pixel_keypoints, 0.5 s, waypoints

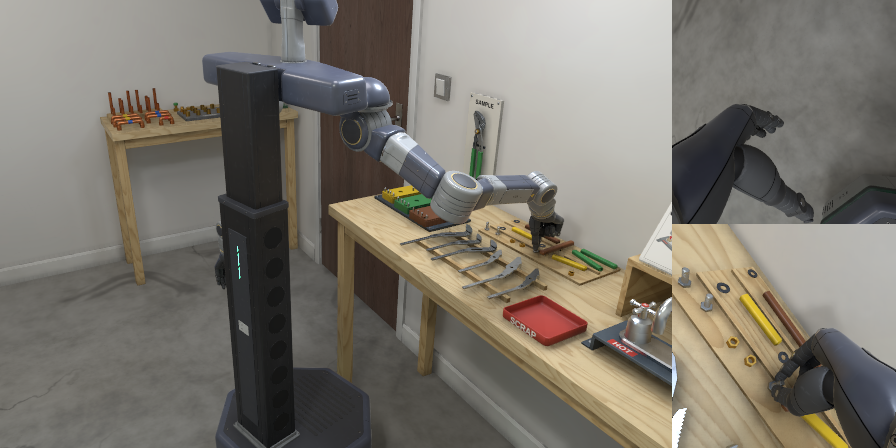R 564 57 1650, 0 91 41, 60 -33 73, 0, tips 15 37 124, 17 55 126, 6 44 67, -9 40 59, -21 40 54. L -378 227 2212, 26 97 -1, 49 -14 -86, 96, tips 15 12 123, 21 -106 124, 4 -106 125, -13 -107 122, -28 -104 102. Base. Camera 1612, 0 -91 -41

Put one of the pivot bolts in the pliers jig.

R695436500t503512496i502488496m500501496r499502497l500502497 L391542500 B500500500
